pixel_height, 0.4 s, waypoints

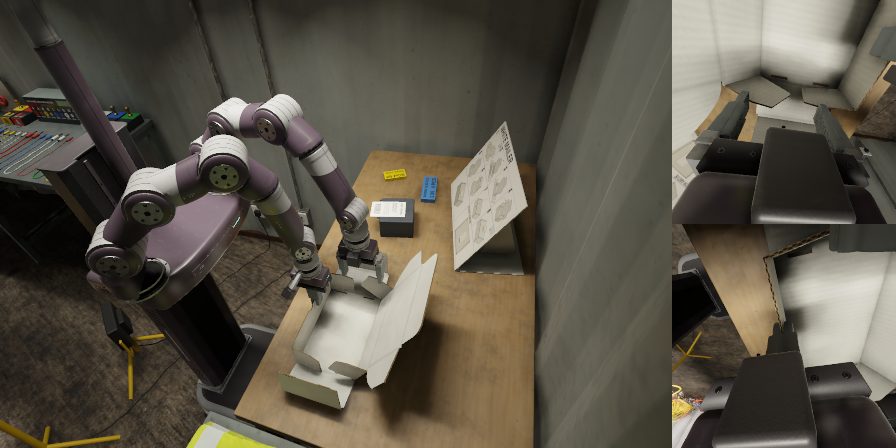R -165 861 639, 0 100 1, 93 0 -36, 3. L -33 831 689, 3 100 -1, -93 3 37, 94. Base. Camera 928, -9 67 73, 99 13 0

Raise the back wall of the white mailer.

R317298067500501500497 L355274081501499504500 B500500500
